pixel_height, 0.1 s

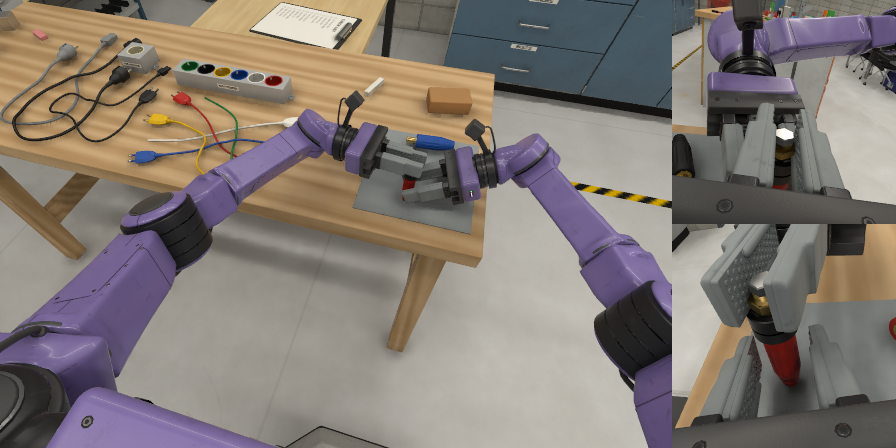R 141 537 476, -92 38 7, 7 1 100, 40. L 146 476 474, 92 -1 -40, -40 -1 -92, 18. Camera 576, 0 81 58, 100 0 0

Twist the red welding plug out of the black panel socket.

R421181054501500499500 L417153125499499502482
